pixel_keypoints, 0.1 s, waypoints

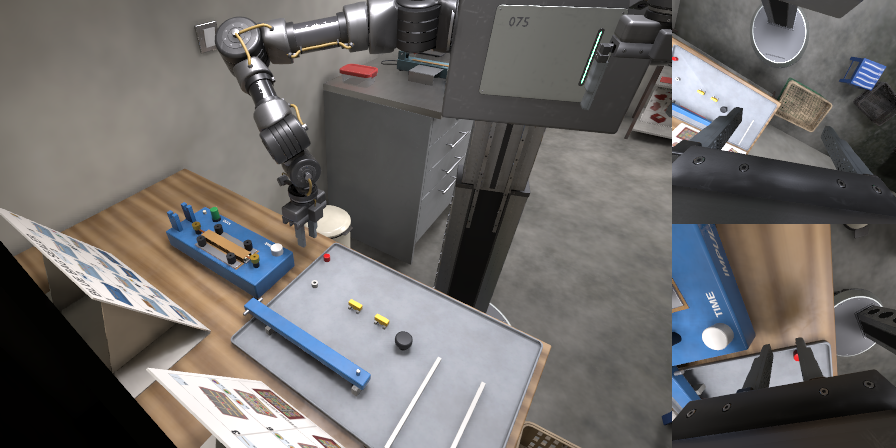R -73 34 976, 2 77 64, 59 -52 61, 33. L 463 -189 603, 2 77 64, 96 17 -24, 110. Camera 714, -2 -77 -64

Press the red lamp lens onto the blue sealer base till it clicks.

R487481505483545505495528504 L832194500
